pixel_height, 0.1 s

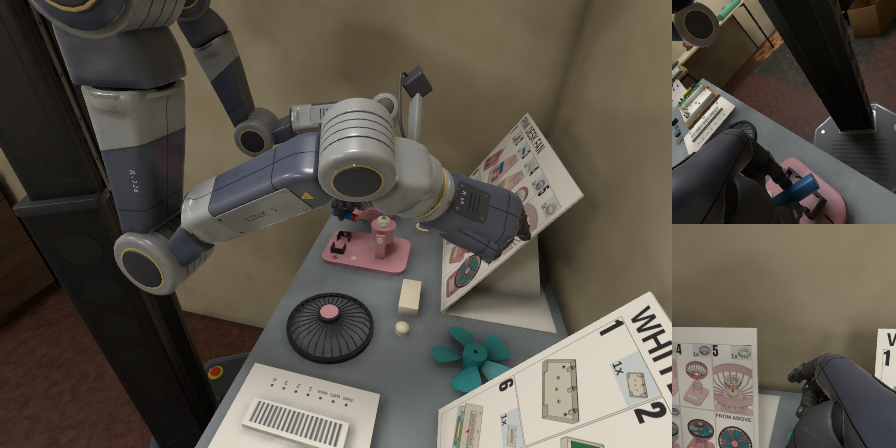R 176 252 383, 25 74 62, 92 0 -38, 72, tips 15 -12 123, 15 106 124, 6 44 75, -10 40 66, -21 39 60. L 9 405 687, -3 100 2, 65 0 76, 6, tips 16 -32 124, 16 -60 126, 7 -45 62, -10 -43 56, -22 -42 51. Base. Camera 490, -2 54 84, 100 3 0

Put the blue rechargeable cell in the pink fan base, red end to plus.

R475225238500500500499t500500500i500500500m500500500r500500500l500500501 L342214083501519501494t501489497i502512496m500500500r500500500l500500500 B500500500
